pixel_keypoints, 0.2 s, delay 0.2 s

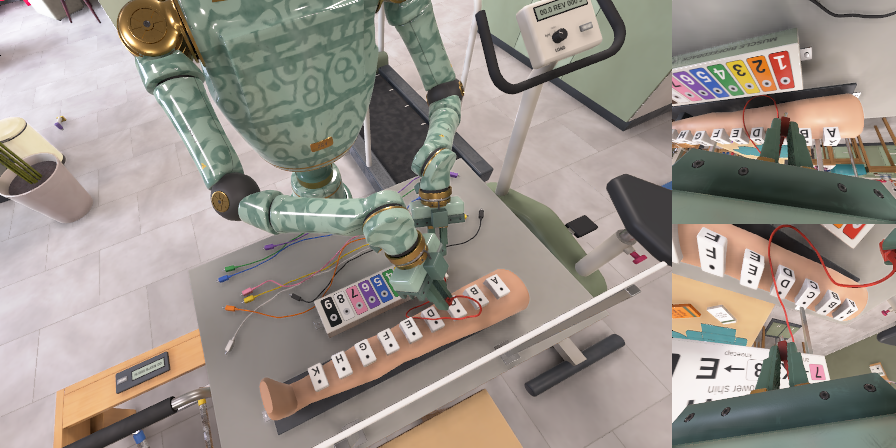R 198 139 582, 58 71 41, 50 -70 50, 11. L 241 61 743, 17 92 36, 98 -12 -15, 11. Base. Camera 825, -9 -54 -84

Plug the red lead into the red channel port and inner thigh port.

R562571639595635608600623593 L592480586600548561593550554 B500500500
